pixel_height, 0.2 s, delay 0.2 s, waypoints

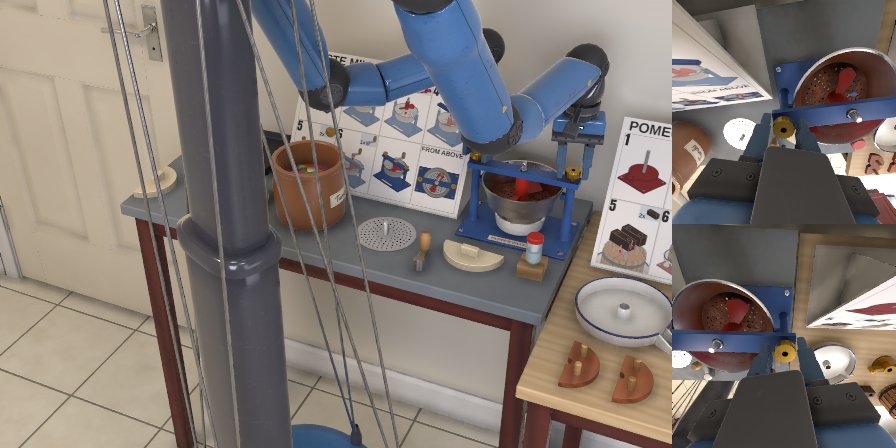R 435 919 1522, 0 100 -1, 97 0 -22, 37. L 261 918 1607, 0 100 0, 72 0 -70, 37. Base. Camera 1087, -2 56 83, 100 3 0

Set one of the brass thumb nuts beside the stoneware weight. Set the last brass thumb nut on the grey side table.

R572169168500601500500 L477150168500601500500 B500500500
